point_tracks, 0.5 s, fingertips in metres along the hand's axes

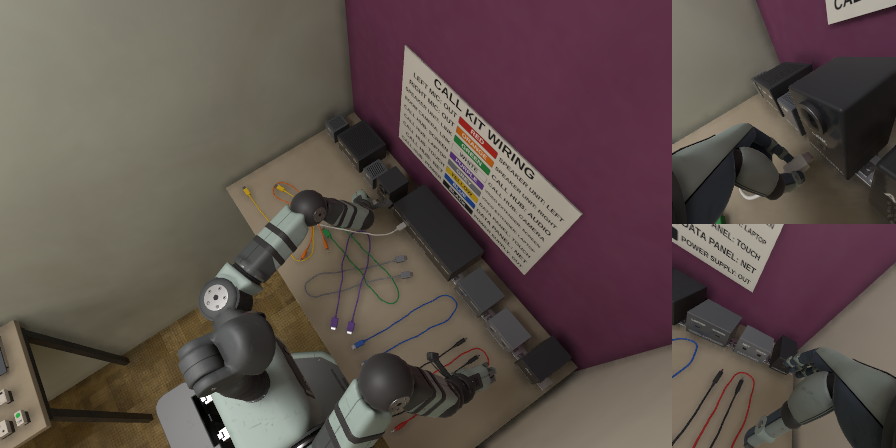R 336 375 1124, 4 22 98, 97 -24 1, 81, tips 13 -10 103, 18 89 104, 3 90 105, -11 90 102. L 121 -72 1527, 46 20 86, 47 77 -43, 7, tips 14 -24 104, 14 -50 106, 6 -38 52, -9 -37 46. Base. Camera 1411, -9 -42 -91
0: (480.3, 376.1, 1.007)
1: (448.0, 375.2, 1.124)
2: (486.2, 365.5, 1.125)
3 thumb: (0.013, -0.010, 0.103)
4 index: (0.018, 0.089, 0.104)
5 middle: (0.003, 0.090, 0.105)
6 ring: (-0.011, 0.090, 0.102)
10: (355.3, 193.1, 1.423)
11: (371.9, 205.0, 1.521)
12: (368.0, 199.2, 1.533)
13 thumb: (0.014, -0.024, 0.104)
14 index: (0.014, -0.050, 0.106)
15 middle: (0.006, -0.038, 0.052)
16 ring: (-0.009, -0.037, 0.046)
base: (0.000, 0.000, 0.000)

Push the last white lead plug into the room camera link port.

0: (480.3, 376.2, 1.007)
1: (448.0, 375.3, 1.123)
2: (486.2, 365.5, 1.125)
10: (360.4, 191.4, 1.417)
11: (373.8, 202.9, 1.521)
12: (370.3, 198.9, 1.529)
13 thumb: (0.015, -0.036, 0.101)
14 index: (0.015, -0.038, 0.101)
